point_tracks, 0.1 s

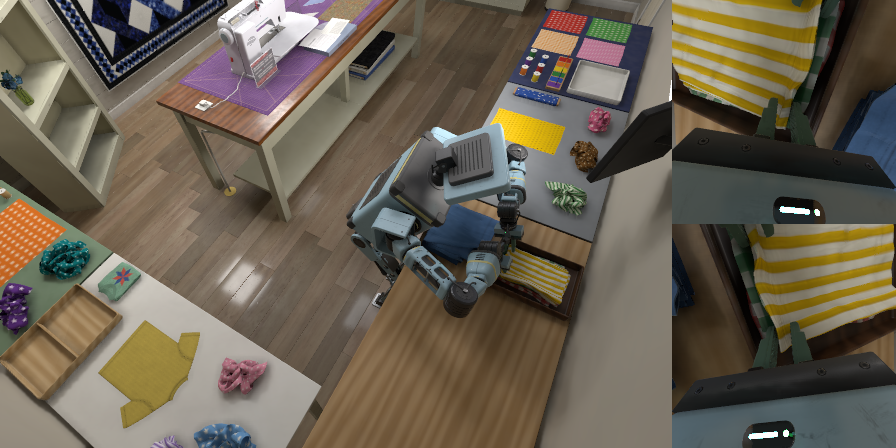R 720 196 1643, 53 46 71, 73 18 -66, 19. L 783 111 1700, 28 82 50, -77 -11 62, 19. Base. Camera 1576, -8 -56 -82
0: (494.1, 257.3, 1.558)
1: (496.1, 267.0, 1.656)
2: (505.2, 269.3, 1.630)
10: (507.6, 225.9, 1.640)
11: (504.4, 247.0, 1.712)
12: (513.6, 248.3, 1.688)
base: (0.000, 0.000, 0.000)

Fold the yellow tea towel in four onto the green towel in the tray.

0: (494.2, 257.2, 1.557)
1: (495.3, 266.7, 1.658)
2: (506.1, 269.5, 1.627)
10: (507.9, 225.9, 1.639)
11: (503.9, 246.8, 1.714)
12: (514.7, 248.4, 1.685)
